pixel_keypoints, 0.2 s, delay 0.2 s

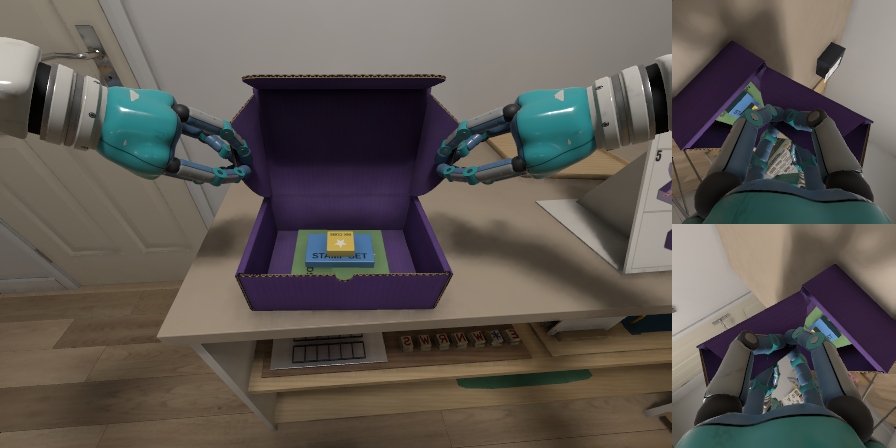R 143 -77 305, -64 11 76, -41 79 -46, 2, tips 0 -6 120, 10 0 123, 0 9 124, -9 0 124. L -124 -76 304, 62 11 77, -41 -80 44, 4, tips 0 6 122, 8 0 123, 0 -11 125, -11 0 124. Base. Head 0 41. Camera 306, 0 -75 -66

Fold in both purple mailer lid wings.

R726364480600408493594421497t500499500i501500501m500501500r500500500 L297367483415413496421426500t500501500i501500500m500499500r500500500 B500500500
